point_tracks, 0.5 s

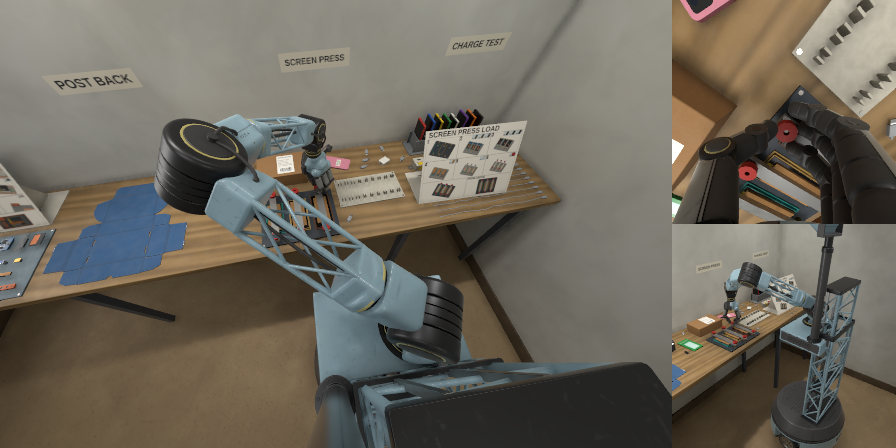R -81 -173 984, 1 51 86, 75 56 -35, 26, tips 0 -20 175, 30 14 175, 0 29 180, -30 14 176. Base. Camera 805, 0 -52 -85
0: (313.9, 163.3, 0.880)
1: (312.7, 180.9, 0.992)
2: (320.3, 186.2, 0.976)
3: (0.000, -0.020, 0.175)
4: (0.030, 0.014, 0.175)
5: (0.000, 0.029, 0.180)
6: (-0.030, 0.014, 0.176)
base: (0.000, 0.000, 0.000)

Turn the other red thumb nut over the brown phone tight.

0: (313.0, 164.4, 0.879)
1: (311.5, 182.1, 0.990)
2: (319.2, 187.7, 0.973)
3: (0.000, -0.033, 0.176)
4: (0.030, 0.029, 0.178)
5: (0.000, 0.028, 0.177)
6: (-0.030, 0.029, 0.178)
base: (0.000, 0.000, 0.002)
